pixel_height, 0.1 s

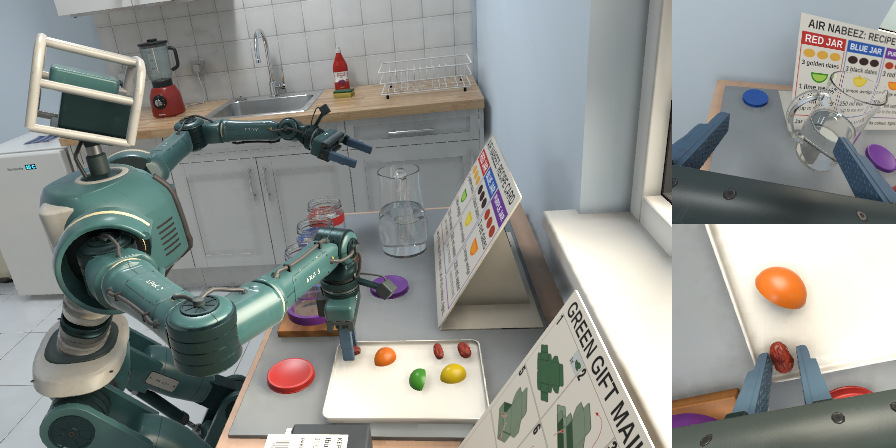R -51 609 839, 0 100 0, -14 0 -99, 27. L 12 420 1423, 86 36 -37, -39 0 -92, 110. Base. Camera 637, -5 39 92, 99 12 0

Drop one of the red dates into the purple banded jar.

R349347028500500500497 B500500500
